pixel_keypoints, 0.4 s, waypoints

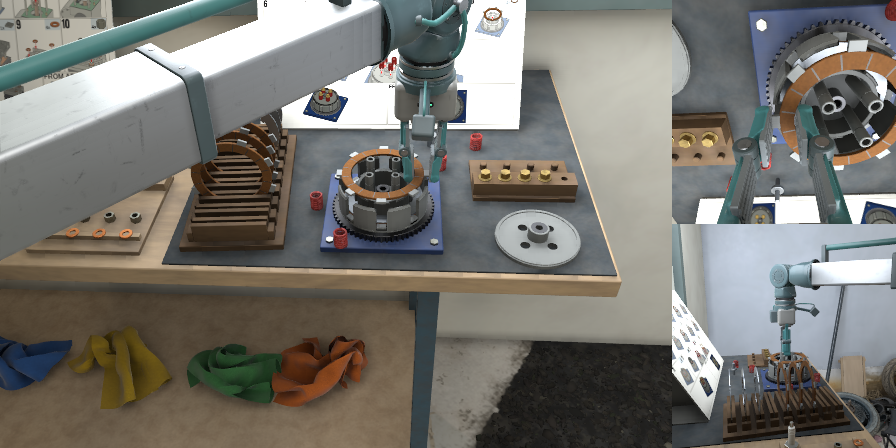R 112 -73 828, 5 75 66, -99 -2 10, 19. Base. Camera 581, -5 -75 -66

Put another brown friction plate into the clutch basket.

R588307513602428511565428512 B500500500
